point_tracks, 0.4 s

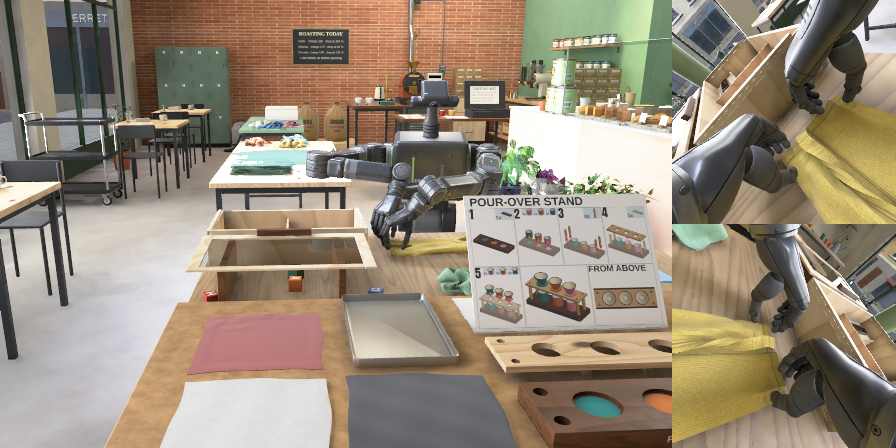R 184 39 2010, -1 97 23, -56 19 -81, 30, tips 15 24 124, 21 69 125, 4 69 125, -13 70 122, -28 72 109. L 196 69 1898, -2 96 27, 97 8 -22, 29, tips 15 -25 124, 21 -69 126, 4 -69 125, -13 -70 121, -28 -72 109. Base. Camera 1391, 0 -97 -26
0: (389.7, 200.0, 1.982)
1: (392.0, 232.8, 2.031)
2: (385.0, 235.7, 1.990)
3: (0.015, 0.024, 0.124)
4: (0.021, 0.069, 0.125)
5: (0.004, 0.069, 0.125)
6: (-0.013, 0.070, 0.122)
7: (-0.028, 0.072, 0.109)
10: (397.1, 208.3, 1.866)
11: (402.7, 244.8, 1.892)
12: (387.6, 243.4, 1.903)
13: (0.015, -0.025, 0.124)
14: (0.021, -0.069, 0.126)
15: (0.004, -0.069, 0.125)
16: (-0.013, -0.070, 0.121)
17: (-0.028, -0.072, 0.109)
base: (0.000, 0.000, 0.000)

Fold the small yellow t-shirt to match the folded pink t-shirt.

0: (390.2, 203.8, 1.985)
1: (392.2, 236.5, 2.034)
2: (385.1, 239.4, 1.993)
4: (0.021, 0.070, 0.125)
5: (0.004, 0.070, 0.125)
10: (397.4, 212.1, 1.870)
11: (403.0, 248.5, 1.897)
12: (388.0, 247.1, 1.907)
13: (0.015, -0.024, 0.124)
16: (-0.013, -0.070, 0.122)
17: (-0.027, -0.071, 0.109)
